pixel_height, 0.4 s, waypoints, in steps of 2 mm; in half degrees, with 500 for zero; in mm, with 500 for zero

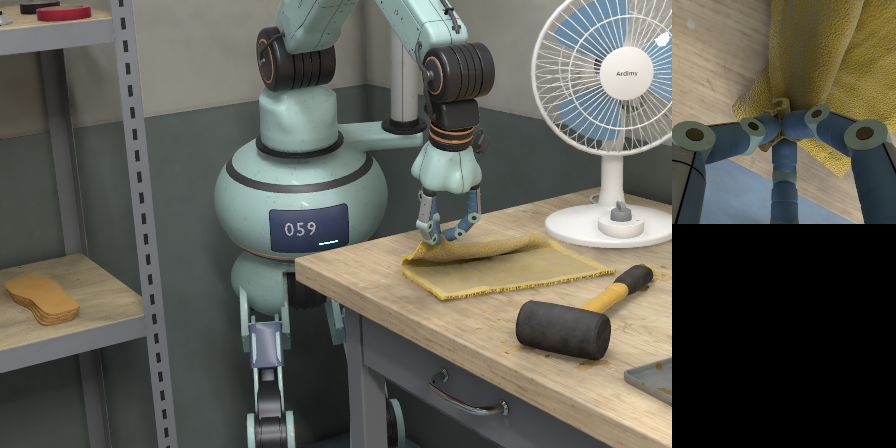R 122 468 1500, -10 96 25, 37 27 -89, 4, tips 0 -12 143, 10 1 142, -6 4 142. Camera 1337, -1 28 96, 100 5 0

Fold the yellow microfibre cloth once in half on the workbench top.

R447259419504523509519t500524484i470488476m527485476
